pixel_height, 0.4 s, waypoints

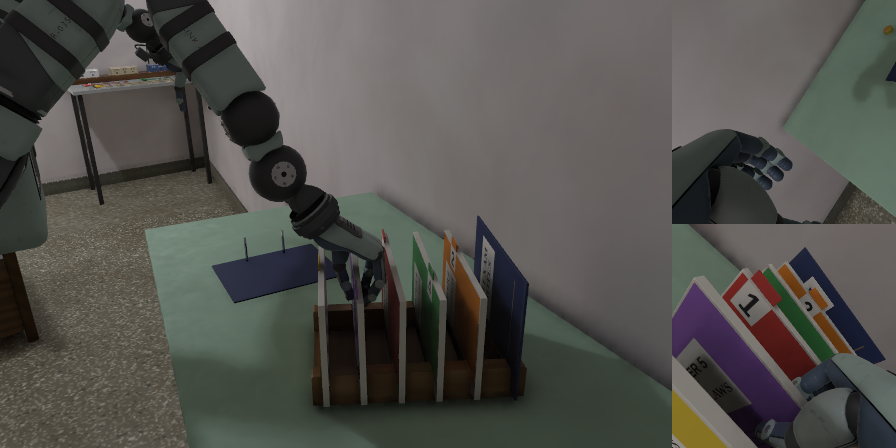R 18 368 666, 0 100 0, 100 0 2, 5, tips 13 28 105, 18 46 106, 3 46 106, -11 46 103. L -330 211 1286, -1 100 0, -98 -1 -21, 50, tips 13 -8 105, 18 -70 105, 3 -71 105, -10 -71 102. Base. Camera 488, -1 37 93, 100 4 0

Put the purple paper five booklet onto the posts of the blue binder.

R358288124500500500495t502519492i499491495m500498498r500497499 L196104278500500500501t500500500i500500500m500500500r500500500 B500500500
